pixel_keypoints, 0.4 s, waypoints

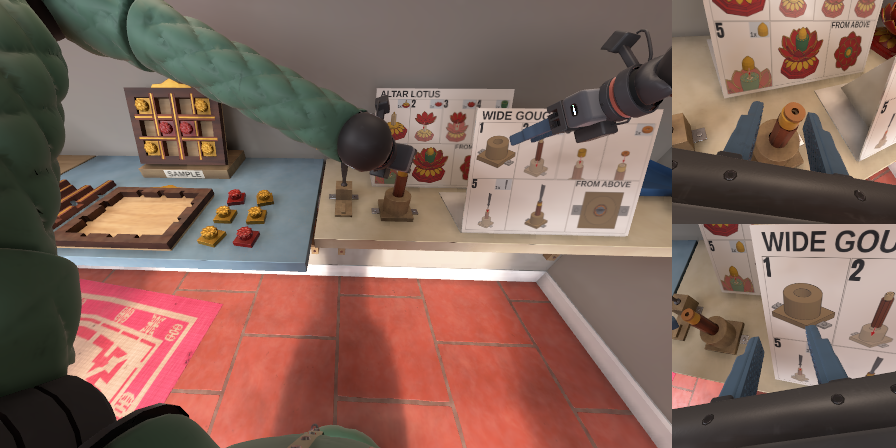R 387 -176 452, -22 6 97, 95 -20 23, 44. L 146 -150 538, 49 -10 87, 84 33 -43, 42. Base. Camera 412, 0 -75 -66

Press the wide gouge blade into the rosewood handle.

R773318502 L516377560529405594505403556 B500500500
